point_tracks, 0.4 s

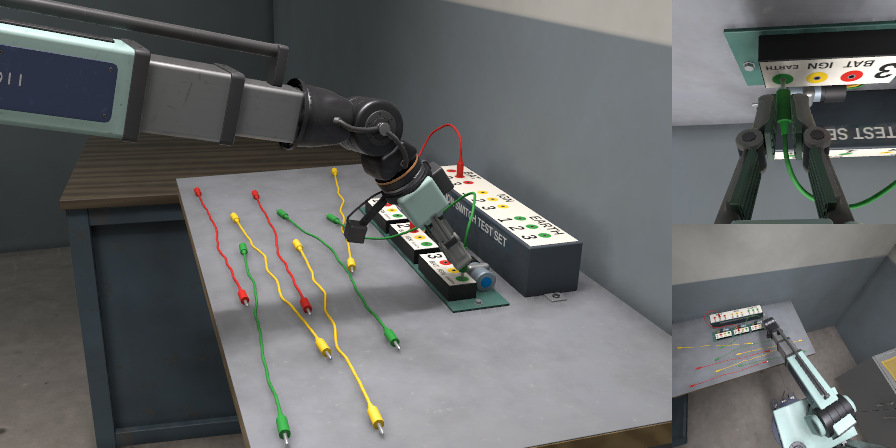R 164 41 1054, 55 71 44, -26 -35 90, 11. Base. Camera 478, 0 -94 -35
0: (410.1, 188.4, 1.001)
1: (459.4, 257.0, 1.040)
2: (450.4, 248.5, 1.067)
base: (0.000, 0.000, 0.000)

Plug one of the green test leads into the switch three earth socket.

0: (410.7, 195.5, 1.005)
1: (458.9, 263.0, 1.046)
2: (451.4, 255.8, 1.069)
